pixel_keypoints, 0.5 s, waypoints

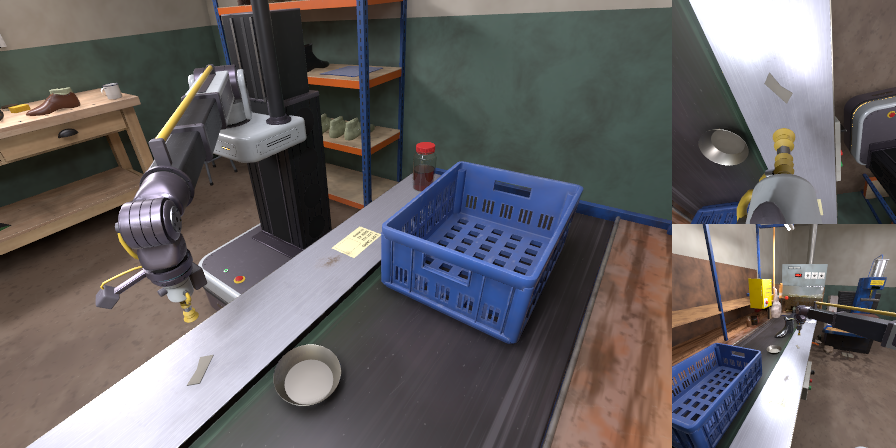R -249 160 606, 7 84 54, -77 -30 57, 40. Camera 562, -7 -84 -54

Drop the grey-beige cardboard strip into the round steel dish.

R336627550366711546349685543
